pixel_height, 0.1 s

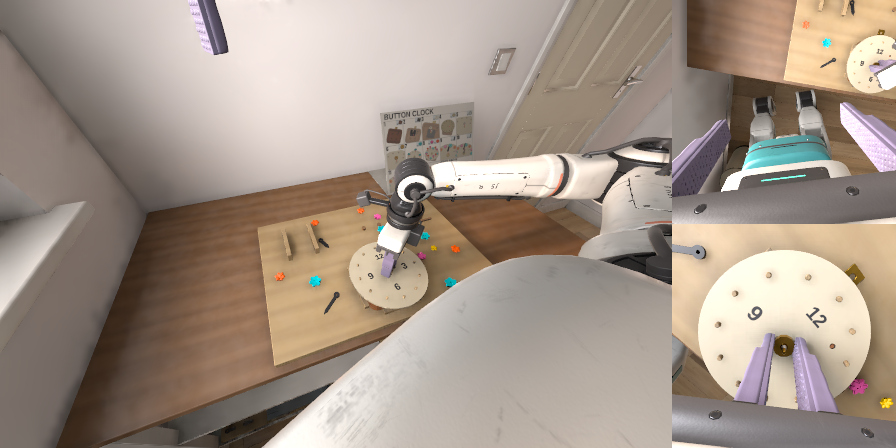R 134 474 330, 0 100 0, 52 0 85, 22. L -139 11 152, 0 100 0, 80 0 60, 128. Base. Camera 542, 0 70 72, 100 0 0

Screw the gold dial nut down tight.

R388267067500552500492 L070035531 B500500500
